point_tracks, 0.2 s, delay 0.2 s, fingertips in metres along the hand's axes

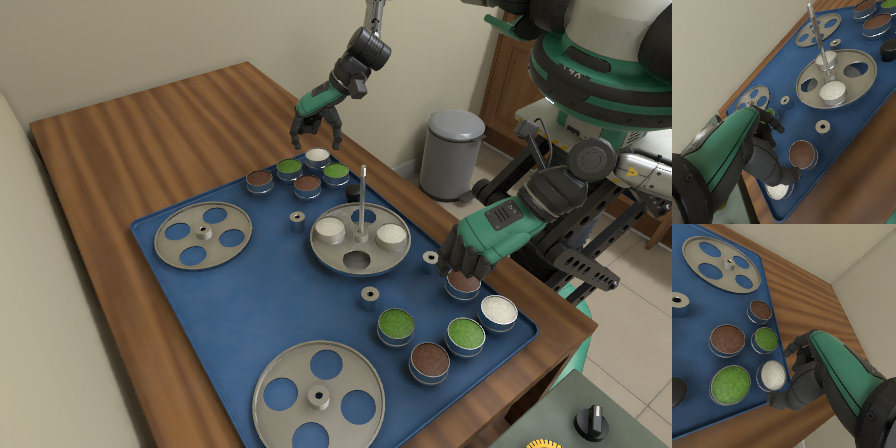R -41 -168 931, 2 71 70, -100 -2 5, 43, tips 15 7 124, 15 86 126, 7 44 74, -10 40 66, -22 39 59. L 198 61 663, 0 67 74, 97 -18 17, 42, tips 15 -8 124, 15 -86 125, 6 -43 75, -10 -40 66, -21 -39 59. Camera 1410, -1 -72 -69
0: (312.1, 90.2, 0.847)
1: (330.3, 143.2, 0.930)
2: (300.5, 142.9, 0.933)
3 thumb: (0.015, 0.007, 0.124)
4 index: (0.015, 0.086, 0.126)
5 middle: (0.007, 0.044, 0.074)
6 ring: (-0.010, 0.040, 0.066)
7 little: (-0.022, 0.039, 0.059)
10: (488.3, 207.9, 0.574)
11: (486.2, 259.5, 0.669)
12: (448.3, 267.8, 0.658)
13 thumb: (0.015, -0.008, 0.124)
14 index: (0.015, -0.086, 0.125)
15 middle: (0.006, -0.043, 0.075)
16 ring: (-0.010, -0.040, 0.066)
17 little: (-0.021, -0.039, 0.059)

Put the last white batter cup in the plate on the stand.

0: (312.0, 90.5, 0.848)
1: (330.3, 143.3, 0.930)
2: (300.4, 143.1, 0.933)
4 index: (0.015, 0.085, 0.126)
7 little: (-0.022, 0.040, 0.059)
10: (516.2, 230.0, 0.560)
11: (515.9, 289.3, 0.642)
12: (472.4, 285.4, 0.648)
14 index: (0.015, -0.085, 0.125)
15 middle: (0.007, -0.043, 0.075)
